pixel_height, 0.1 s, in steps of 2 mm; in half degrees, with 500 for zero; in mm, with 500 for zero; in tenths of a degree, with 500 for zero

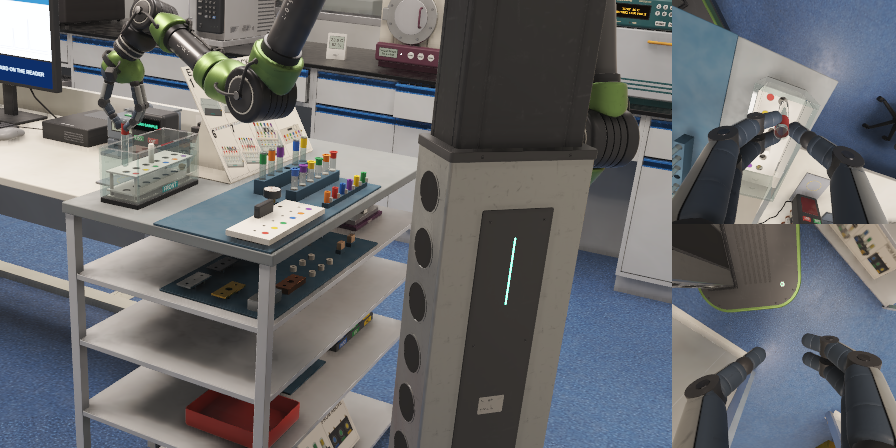R 410 722 1534, 0 100 0, -32 0 95, 39, tips 0 -29 145, 12 28 147, -12 28 147. L -426 394 1687, 1 100 0, -99 1 16, 5, tips 0 12 145, 12 -11 147, -12 -9 146. Base. Camera 1435, 2 33 94, 100 -7 0

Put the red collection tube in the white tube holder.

R506315357500500500501t500500500 L123130511498500496495t500494498i500506498m500505498 B500500500
